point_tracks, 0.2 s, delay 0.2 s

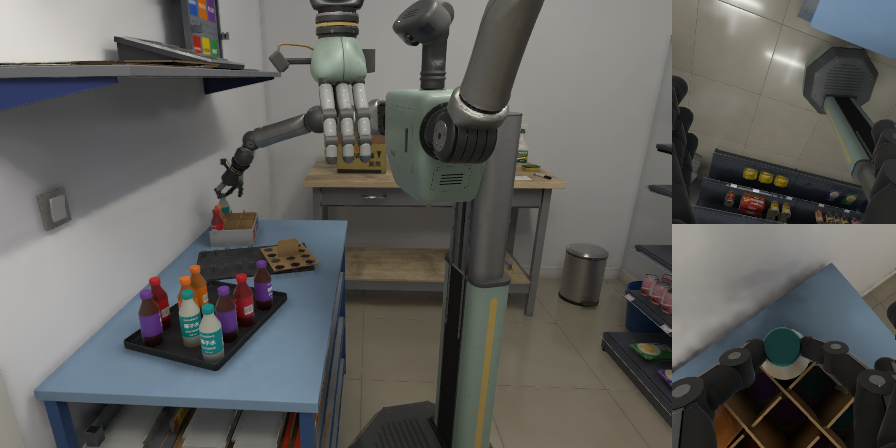R -485 -127 1855, -51 61 61, 59 -26 76, 20, tips 0 -21 144, 23 78 145, 0 17 146, -23 77 145. L 3 -120 645, 1 95 32, -18 -31 93, 126, tips 0 76 145, 23 -74 147, 0 -74 147, -23 -74 147. Base. Camera 636, -1 -95 -32
0: (232.7, 174.5, 1.782)
1: (218.8, 194.4, 1.840)
2: (226.2, 192.5, 1.870)
3: (0.000, -0.021, 0.144)
4: (0.023, 0.078, 0.145)
5: (0.000, 0.017, 0.146)
6: (-0.023, 0.077, 0.145)
10: (336.5, 56.9, 0.607)
11: (329.2, 136.5, 0.713)
12: (347.3, 150.2, 0.577)
13: (0.000, 0.076, 0.145)
14: (0.023, -0.074, 0.147)
15: (0.000, -0.074, 0.147)
16: (-0.023, -0.074, 0.147)
base: (0.000, 0.000, 0.000)

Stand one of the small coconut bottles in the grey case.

0: (233.4, 179.4, 1.788)
1: (220.9, 198.7, 1.851)
2: (225.5, 197.4, 1.870)
3: (0.000, -0.005, 0.138)
4: (0.023, 0.079, 0.144)
5: (0.000, -0.007, 0.135)
6: (-0.023, 0.077, 0.146)
10: (336.9, 56.9, 0.606)
11: (329.5, 136.5, 0.713)
12: (347.7, 150.4, 0.577)
